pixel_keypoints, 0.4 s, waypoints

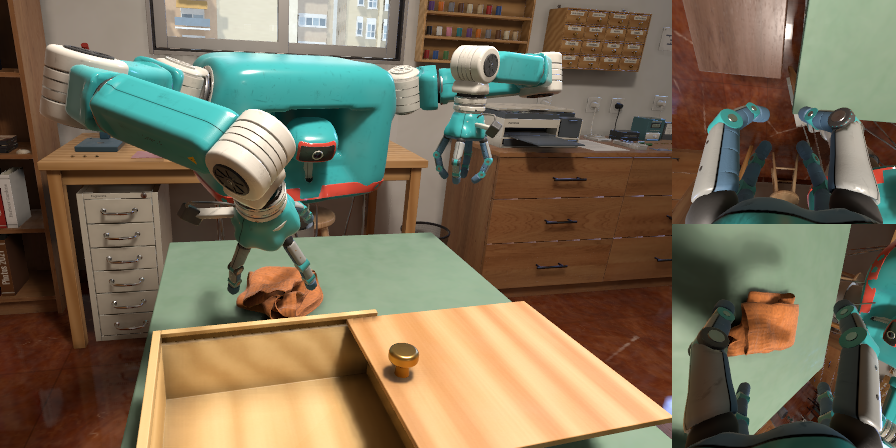R -88 37 672, -2 49 87, 66 -65 38, 126, tips 0 -72 123, 72 0 123, 0 72 124, -72 0 123. L 252 -99 986, -4 94 34, -45 28 -85, 47, tips 0 30 123, 30 0 123, 0 -30 123, -30 0 123. Base. Camera 362, 5 -94 -33

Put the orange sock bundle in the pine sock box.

R437438548406584490467486540t500499500i500500500m500501500r499500500 L630336500618431497626420502t500500500i500500500m500500500r500500500 B500500500
